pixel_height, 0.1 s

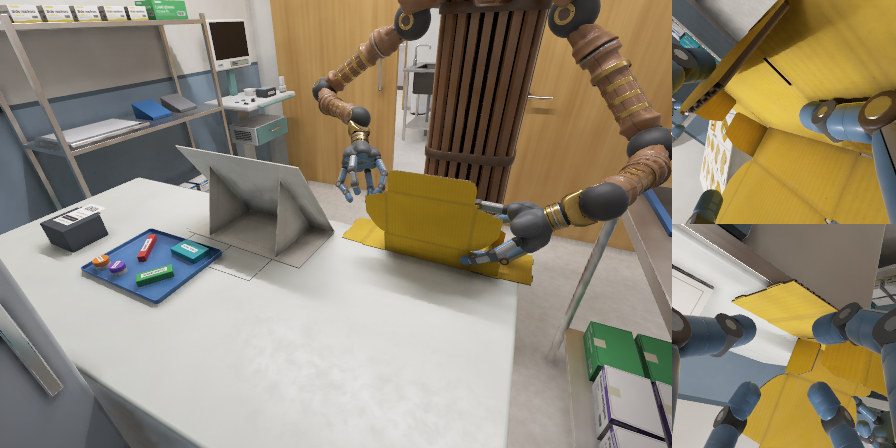R 66 468 949, 0 64 -77, 91 -32 -27, 66, tips 0 -43 179, 43 0 179, 0 43 179, -43 0 179. L 334 506 719, -74 58 34, 53 81 -24, 108, tips 0 30 179, 82 2 181, 0 -97 179, -81 -7 179. Base. Camera 549, -2 52 86, 100 4 0

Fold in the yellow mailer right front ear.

R362194080500500500499t500500500i500500500m500500500r500500500 L470244038502500505512t500512502i493502500m500500500r512498500
